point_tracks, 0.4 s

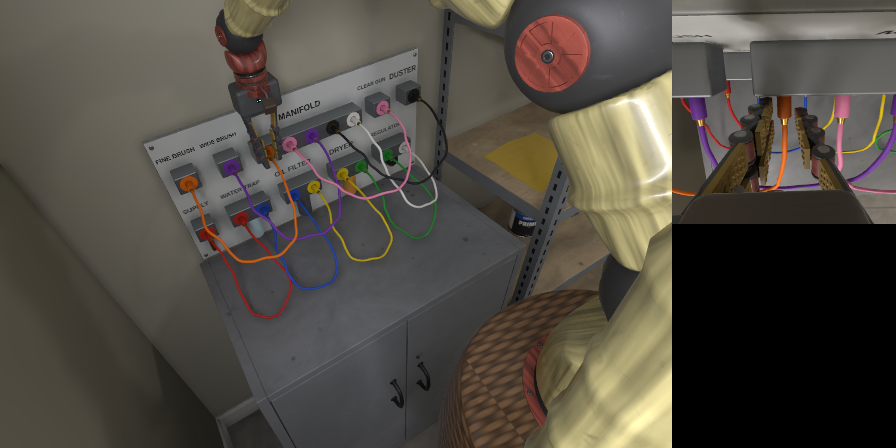R -152 -160 903, 7 67 74, 85 -42 31, 23. Base. Camera 781, -11 -72 -68
0: (257.8, 106.8, 0.815)
1: (260.5, 156.8, 0.896)
2: (277.5, 149.8, 0.910)
base: (0.000, 0.000, 0.000)

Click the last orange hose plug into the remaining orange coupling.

0: (257.2, 101.0, 0.802)
1: (260.0, 152.2, 0.884)
2: (277.2, 145.2, 0.898)
